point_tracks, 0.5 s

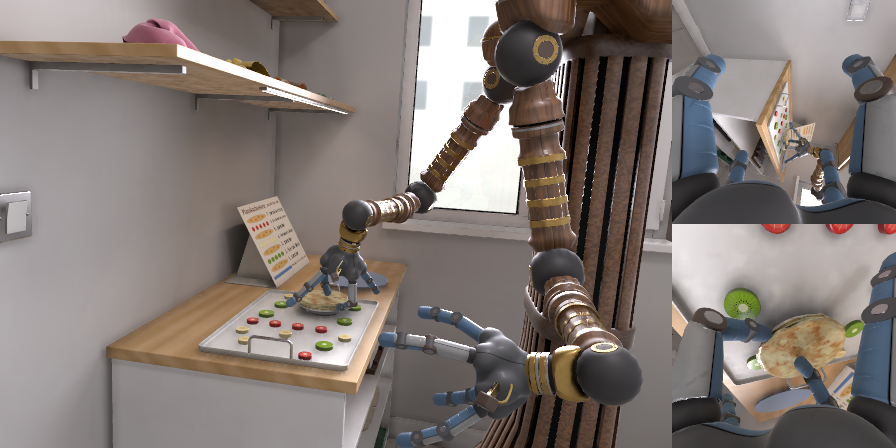R -8 222 1573, -23 87 44, -48 -49 73, 52, tips 0 -36 167, 142 0 161, 0 36 167, -147 0 157. L 133 241 890, -85 13 52, -48 -61 -63, 195, tips 0 110 179, 110 0 179, 0 -110 179, -110 0 179. Base. Camera 512, 5 -99 -16
0: (342.2, 265.2, 1.520)
1: (338.4, 307.6, 1.547)
2: (326.5, 292.7, 1.599)
3: (0.000, -0.036, 0.167)
4: (0.142, 0.000, 0.161)
5: (0.000, 0.036, 0.167)
6: (-0.147, 0.000, 0.157)
10: (489.7, 371.9, 0.828)
11: (389.0, 339.7, 0.822)
12: (440.2, 398.1, 0.958)
13: (0.000, 0.110, 0.179)
14: (0.110, 0.000, 0.179)
15: (0.000, -0.110, 0.179)
16: (-0.110, 0.000, 0.179)
base: (0.000, 0.000, 0.000)

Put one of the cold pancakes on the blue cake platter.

0: (339.2, 261.2, 1.534)
1: (337.0, 303.9, 1.552)
2: (326.4, 293.1, 1.600)
3: (0.000, -0.031, 0.163)
4: (0.145, 0.000, 0.158)
5: (0.000, 0.030, 0.163)
6: (-0.146, 0.000, 0.157)
10: (489.7, 372.1, 0.828)
11: (389.0, 339.8, 0.822)
12: (440.1, 398.3, 0.958)
